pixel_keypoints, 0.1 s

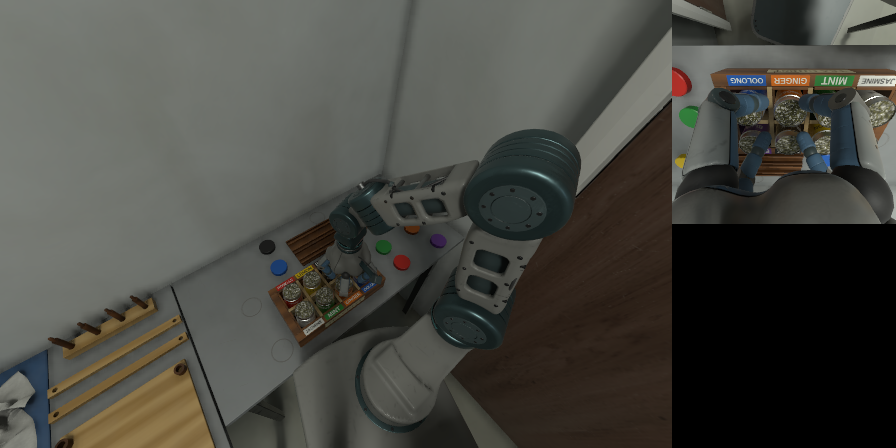R 29 146 724, -1 62 78, -99 -12 8, 61, tips 0 -40 158, 40 0 157, 0 40 157, -40 0 158. Base. Camera 756, 0 -64 -77

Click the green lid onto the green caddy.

R521519507535559505503553507t500498500i502500500m500502500r498500500 B500500500
